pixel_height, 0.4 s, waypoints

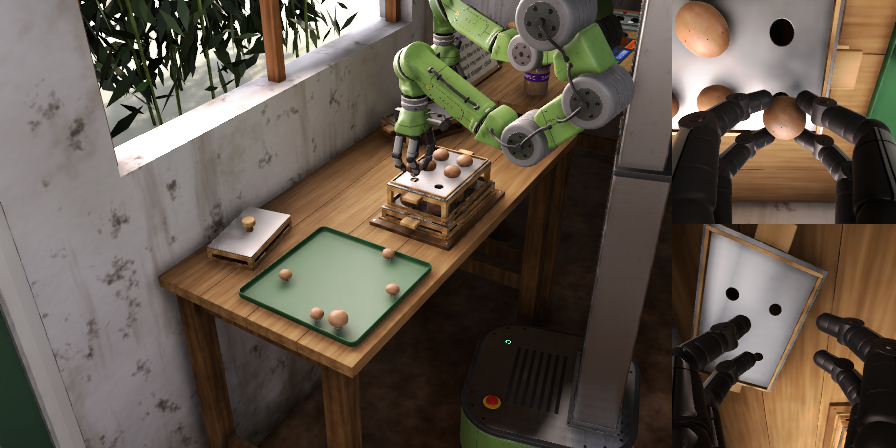R 269 830 1993, 0 100 0, 80 0 -59, 54, tips 18 -35 147, 18 35 147, -18 35 147, -18 -35 147. L 142 812 1520, -1 100 -1, -59 -1 -80, 19, tips 19 17 146, 18 -17 146, -18 -15 146, -18 17 146. Base. Camera 960, -3 54 84, 100 5 0

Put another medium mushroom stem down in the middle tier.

R442092130500500500499t500500500i500500500m500500500r500499500 L414165145501500500485t500496499i500506498m500506498r500494498 B500500500
